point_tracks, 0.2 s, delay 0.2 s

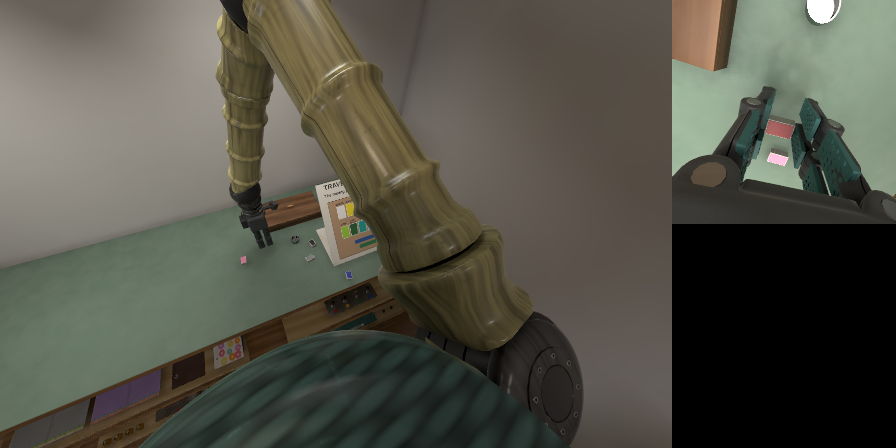R -265 55 845, 1 67 74, 43 67 -61, 29. Base. Head -33 48. Camera 727, 0 -67 -74
0: (254.4, 215.2, 0.756)
1: (261.6, 233.3, 0.860)
2: (264.7, 242.7, 0.830)
base: (0.000, 0.000, 0.000)
head: (-0.584, 0.832)

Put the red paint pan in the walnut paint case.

0: (280.4, 196.0, 0.794)
1: (284.5, 216.3, 0.895)
2: (287.7, 223.4, 0.869)
